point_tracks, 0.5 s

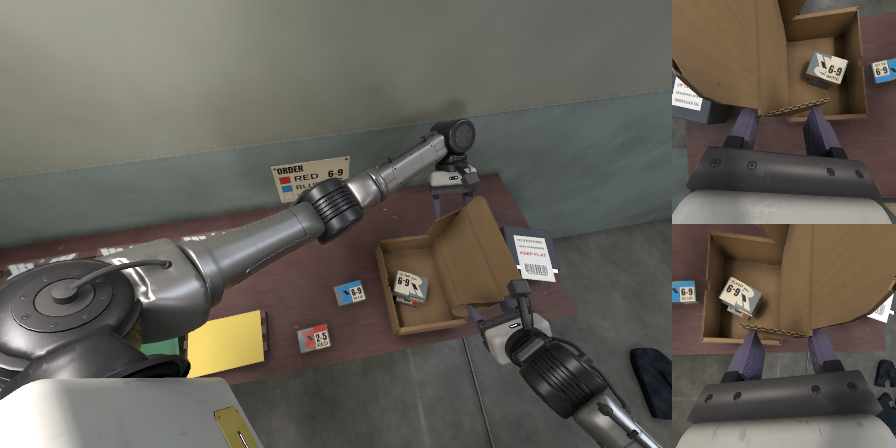R 308 174 558, -4 -25 97, 92 -38 -6, 54. L 278 -30 670, 14 94 32, -97 6 23, 55. Base. Camera 778, 0 -48 -88
0: (531.7, 351.1, 0.442)
1: (470.8, 316.2, 0.560)
2: (506.2, 302.9, 0.556)
10: (450.2, 160.2, 0.632)
11: (434.1, 211.6, 0.679)
12: (467.2, 209.3, 0.661)
base: (0.000, 0.000, 0.000)

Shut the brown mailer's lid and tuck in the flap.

0: (488.9, 348.9, 0.466)
1: (440.5, 323.1, 0.587)
2: (469.3, 302.3, 0.581)
10: (426.1, 174.0, 0.644)
11: (410.3, 220.6, 0.706)
12: (441.5, 222.9, 0.672)
